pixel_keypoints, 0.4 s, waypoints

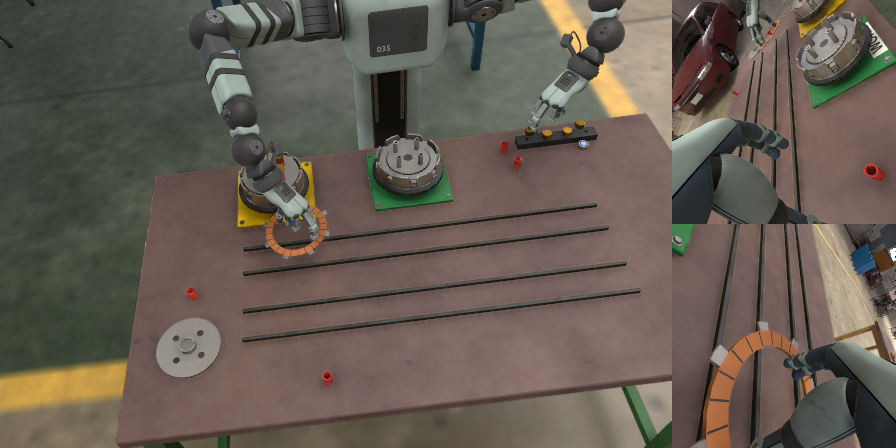R -87 4 1248, 1 70 71, 83 39 -39, 81, tips 10 -4 105, 19 91 104, 2 90 105, -8 34 55. L 471 -234 1272, 8 62 78, 83 -47 30, 75, tips 13 5 104, 20 -83 105, 5 -83 105, -8 -34 55. Base. Camera 1052, -9 -62 -78

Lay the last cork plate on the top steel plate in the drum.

R491388509473443505514463510t500482494i501510496m499509497r500499500 L721275500t500500500i500500500m500500500r500500500 B500500500
